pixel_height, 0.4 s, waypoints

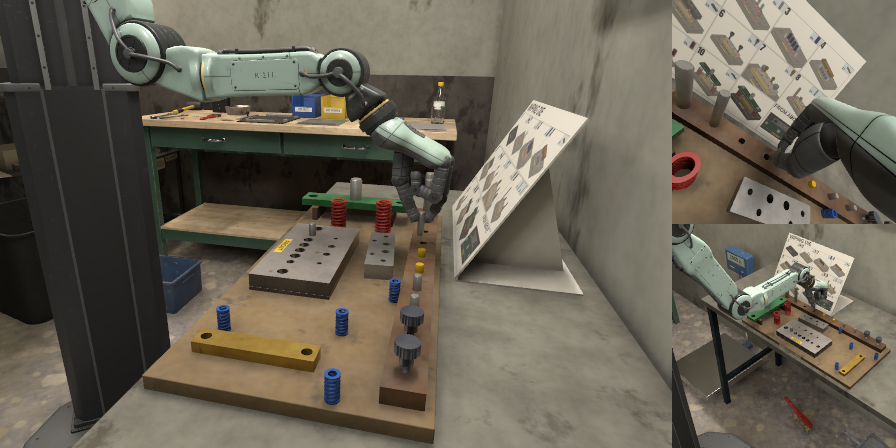R 148 226 716, 5 100 -1, 97 -5 -23, 0, tips 19 45 148, 22 70 149, 8 53 79, -13 49 72. Base. Camera 321, 0 33 94, 100 -2 0

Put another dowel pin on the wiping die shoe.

R377208105500499500500t502516494i502485494m500501496r500501497 B500500500
